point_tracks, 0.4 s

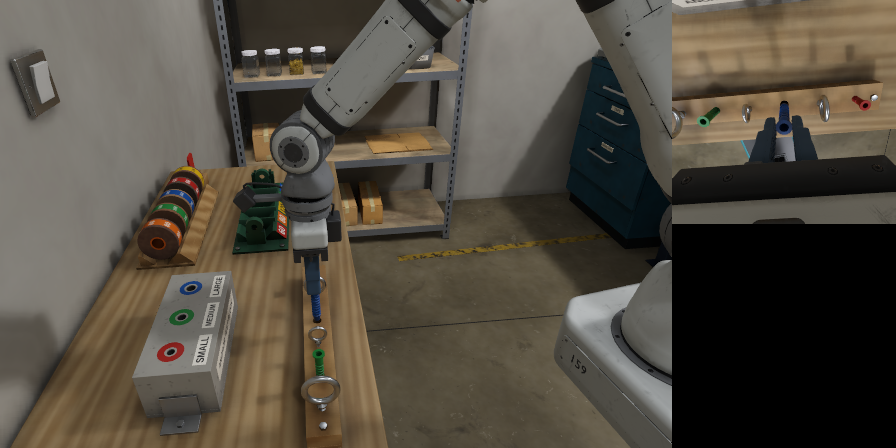R -35 88 702, 3 87 50, -7 -50 86, 18. Base. Camera 535, -4 -86 -50
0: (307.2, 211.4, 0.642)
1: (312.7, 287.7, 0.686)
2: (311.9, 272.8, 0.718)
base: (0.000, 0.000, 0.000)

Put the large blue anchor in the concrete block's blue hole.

0: (274.3, 166.8, 0.614)
1: (282.3, 246.0, 0.666)
2: (282.7, 238.6, 0.683)
